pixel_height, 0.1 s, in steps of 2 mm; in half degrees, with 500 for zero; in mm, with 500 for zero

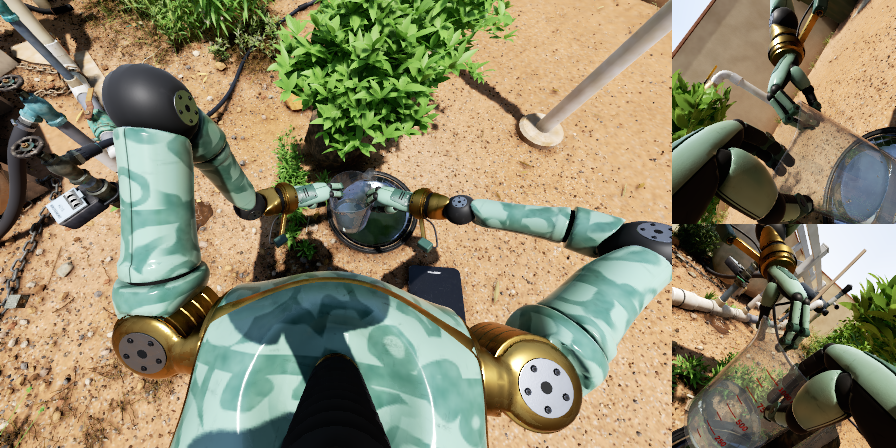R 88 507 240, -35 92 16, -79 -38 48, 0, tips 12 32 105, 18 44 105, 3 44 106. L -14 493 253, 34 89 31, -85 43 -30, 31, tips 13 -16 105, 18 -60 105, 5 -60 105. Camera 766, 0 93 36, 100 0 0

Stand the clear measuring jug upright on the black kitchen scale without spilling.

R371206130500500501501t501510497i499496499m500496498 L329196144500500500504t500501500i500498500m500497500
